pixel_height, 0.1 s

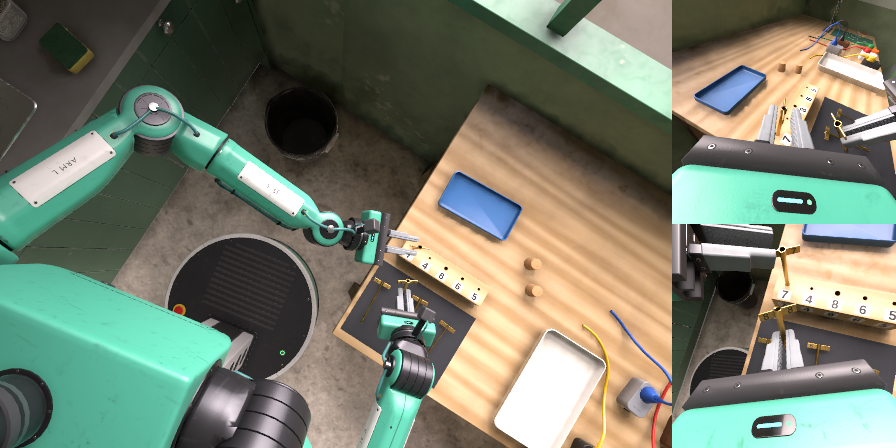R 156 929 -92, 9 79 60, 99 1 -16, 7. L 169 899 20, 93 35 -16, -17 0 -99, 19. Camera 1017, 0 100 7, 100 0 0

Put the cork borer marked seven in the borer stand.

R404294088502499500493 L403243127500500500500
